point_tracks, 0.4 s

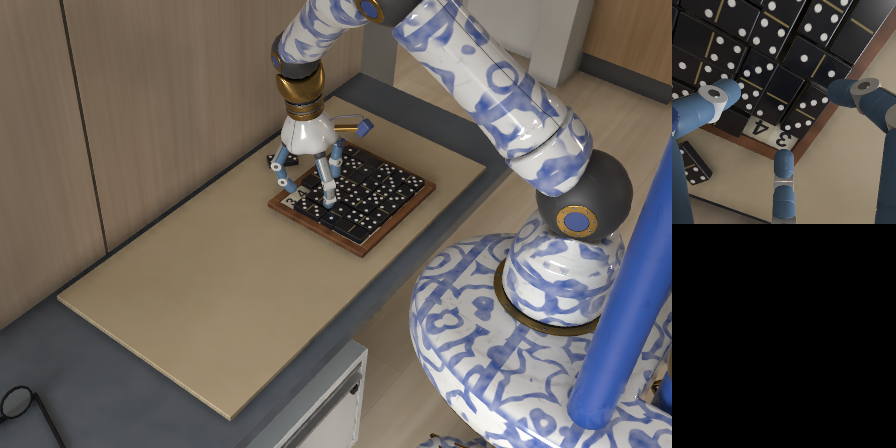R -30 -65 1445, 12 74 66, -61 58 -55, 72, tips 0 -44 147, 38 22 146, -38 22 146. Base. Camera 995, 5 -73 -68
0: (307.3, 125.0, 1.366)
1: (334.1, 168.9, 1.470)
2: (299.7, 199.6, 1.420)
3: (0.000, -0.044, 0.147)
4: (0.038, 0.022, 0.146)
5: (-0.038, 0.022, 0.146)
base: (0.000, 0.000, 0.000)

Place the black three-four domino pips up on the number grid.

0: (306.6, 115.8, 1.365)
1: (329.5, 164.4, 1.463)
2: (301.2, 186.9, 1.425)
3: (0.000, -0.032, 0.147)
4: (0.028, 0.016, 0.146)
5: (-0.028, 0.016, 0.146)
